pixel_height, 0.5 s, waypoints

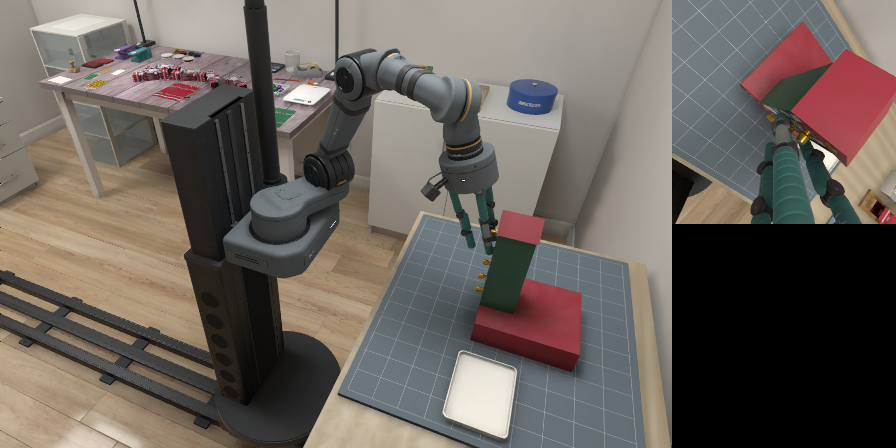R 299 600 729, 31 94 -14, 86 -34 -38, 36. Base. Camera 804, 0 61 79, 100 0 0

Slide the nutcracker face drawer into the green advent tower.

R451226220500500500540
